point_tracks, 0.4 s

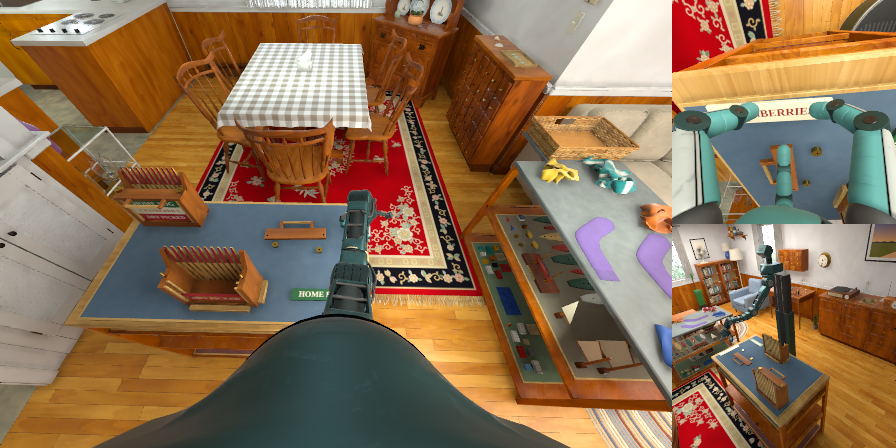R 81 21 920, -14 57 81, -60 61 -53, 66, tips 0 -41 148, 36 21 148, -36 21 148. Base. Camera 1693, 0 -59 -81
0: (362.9, 209.6, 0.823)
1: (361.6, 221.8, 0.943)
2: (349.5, 235.4, 0.897)
3: (0.000, -0.041, 0.148)
4: (0.036, 0.021, 0.148)
5: (-0.036, 0.021, 0.148)
base: (0.000, 0.000, 0.000)

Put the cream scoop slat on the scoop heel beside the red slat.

0: (356.8, 213.8, 0.849)
1: (357.2, 225.2, 0.969)
2: (346.5, 239.6, 0.923)
4: (0.036, 0.020, 0.148)
5: (-0.036, 0.021, 0.147)
